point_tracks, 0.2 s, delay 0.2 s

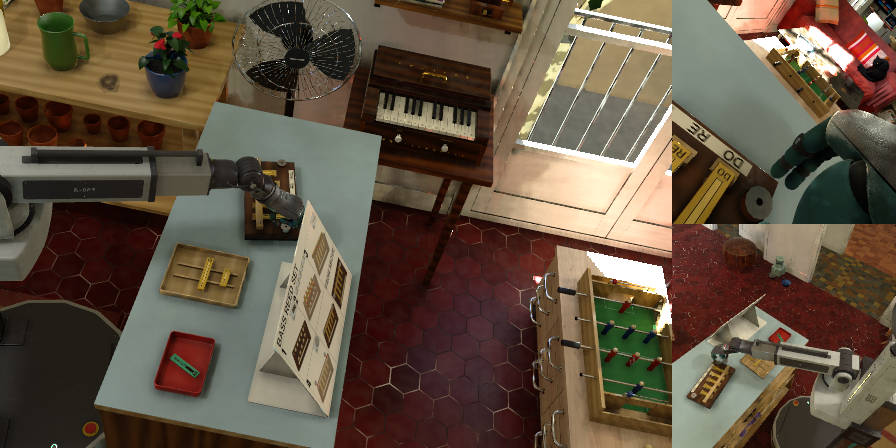R -134 -4 1986, -14 64 75, 99 2 17, 37, tips 15 21 122, 24 73 123, 7 73 123, -9 32 78, -18 32 70. Base. Camera 1584, 14 -64 -75
0: (289.6, 191.6, 1.896)
1: (275.0, 221.3, 1.981)
2: (296.0, 221.7, 1.991)
3: (0.015, 0.021, 0.122)
4: (0.024, 0.073, 0.123)
5: (0.007, 0.073, 0.123)
6: (-0.009, 0.032, 0.078)
7: (-0.018, 0.032, 0.070)
base: (0.000, 0.000, 0.000)

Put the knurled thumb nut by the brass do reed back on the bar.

0: (288.9, 195.2, 1.916)
1: (274.4, 224.4, 2.001)
2: (295.4, 224.8, 2.011)
4: (0.024, 0.074, 0.123)
